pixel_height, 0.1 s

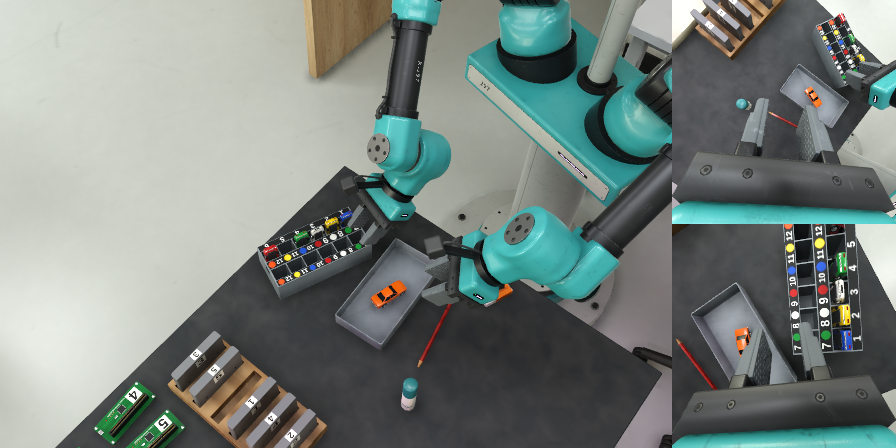R 17 1208 764, -53 79 -32, -52 0 86, 33. L 123 1033 556, -64 76 10, 15 0 99, 33. Camera 1332, -2 84 54, 100 3 0

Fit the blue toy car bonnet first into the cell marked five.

R350211122499504501500
